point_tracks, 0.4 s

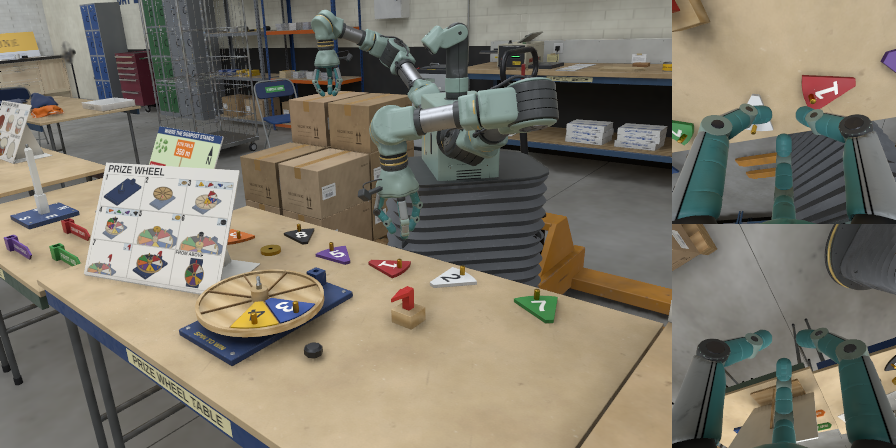R -26 -488 2088, 7 94 35, -13 35 -93, 30, tips 0 -23 147, 20 12 147, -20 12 147. L 150 10 1277, 16 90 42, -89 -5 45, 29, tips 0 23 146, 20 -11 146, -19 -11 147. Base. Camera 1404, -6 -93 -35
0: (325.7, 57.1, 2.046)
1: (329.0, 89.9, 2.111)
2: (327.1, 91.7, 2.064)
3: (0.000, -0.023, 0.147)
4: (0.020, 0.012, 0.147)
5: (-0.020, 0.012, 0.147)
10: (395.2, 178.2, 1.227)
11: (391.0, 227.0, 1.288)
12: (411.7, 228.1, 1.266)
13: (0.000, 0.023, 0.146)
14: (0.020, -0.011, 0.146)
15: (-0.019, -0.011, 0.147)
base: (0.000, 0.000, 0.000)

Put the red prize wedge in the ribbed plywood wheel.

0: (325.8, 57.0, 2.046)
1: (329.0, 89.8, 2.111)
2: (327.1, 91.7, 2.064)
4: (0.020, 0.011, 0.147)
5: (-0.020, 0.011, 0.147)
10: (395.2, 178.2, 1.227)
11: (391.0, 226.9, 1.288)
12: (411.7, 228.1, 1.266)
13: (0.000, 0.022, 0.146)
15: (-0.019, -0.011, 0.146)
base: (0.074, -0.075, 0.159)
